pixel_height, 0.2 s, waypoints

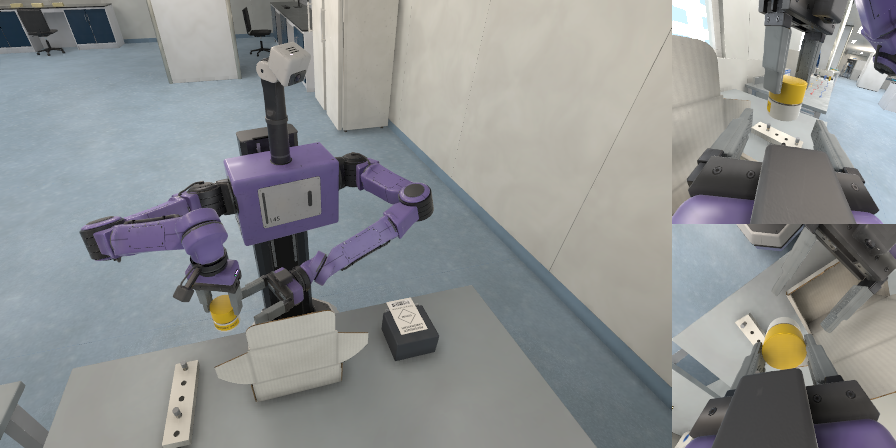R -253 610 512, -1 100 0, 99 1 -11, 57. L -207 657 549, -78 0 -62, -62 0 78, 85. Base. Camera 867, 0 60 80, 100 0 0

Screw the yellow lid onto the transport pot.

R222305257500500500493 L233314209500500500500 B500500500
